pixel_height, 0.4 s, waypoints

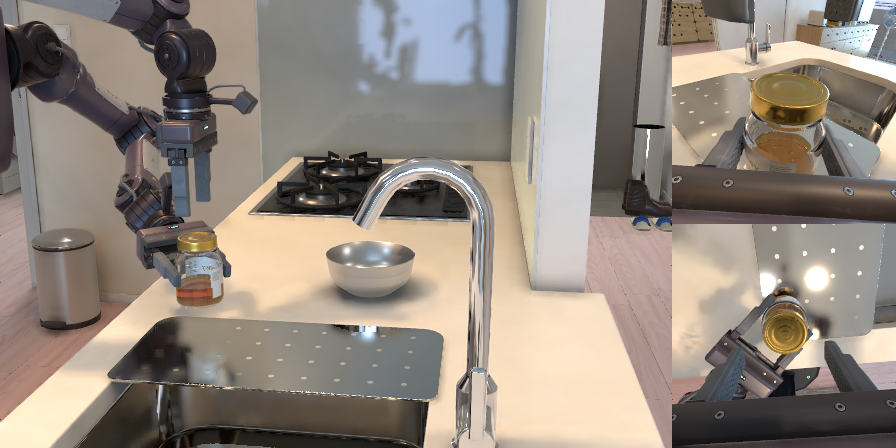R -209 294 1208, 0 100 0, -17 0 -99, 80. L -203 402 1201, 52 21 -83, -85 0 -53, 68. Camera 495, 0 26 96, 100 1 0

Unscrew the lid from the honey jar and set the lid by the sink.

R194221169 L199271094500500500477
